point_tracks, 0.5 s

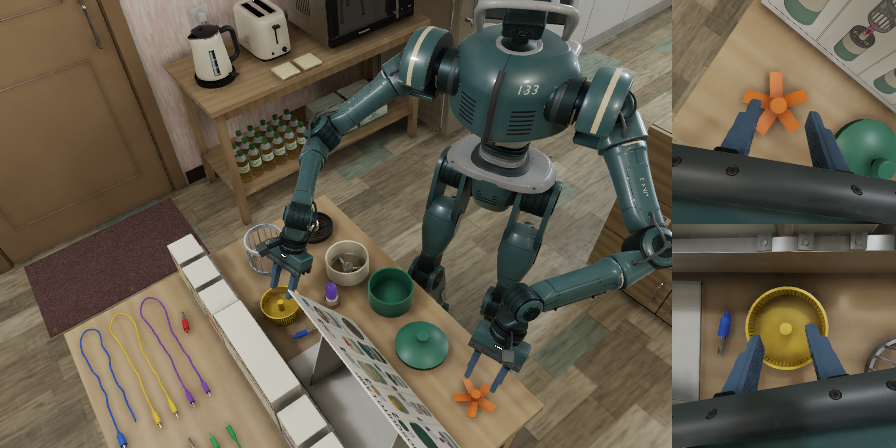R -135 162 1310, -23 86 45, -76 -45 47, 44. L 312 331 1120, -25 85 46, -84 -43 34, 47. Base. Camera 1944, -6 -68 -73
0: (290.4, 247.2, 1.256)
1: (290.4, 294.2, 1.295)
2: (272.2, 281.2, 1.325)
10: (503.1, 335.5, 1.064)
11: (466.3, 369.3, 1.131)
12: (495.5, 386.0, 1.108)
base: (0.000, 0.000, 0.000)

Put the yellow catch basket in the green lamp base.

0: (290.4, 247.8, 1.256)
1: (290.4, 294.7, 1.295)
2: (272.2, 281.8, 1.325)
10: (500.6, 335.0, 1.067)
11: (468.7, 370.6, 1.137)
12: (498.2, 386.5, 1.108)
